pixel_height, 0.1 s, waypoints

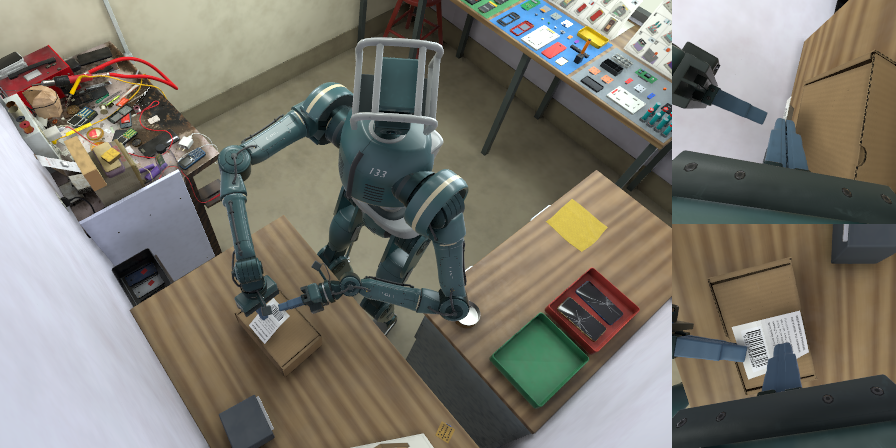R -180 1329 496, 9 97 -20, -75 -7 -66, 0. L -127 1353 529, -94 24 -25, 20 96 18, 0. Base. Camera 1503, 2 86 52, 100 -2 0

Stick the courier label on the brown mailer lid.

R263314174500500500500 L282303150500500500501 B500500500
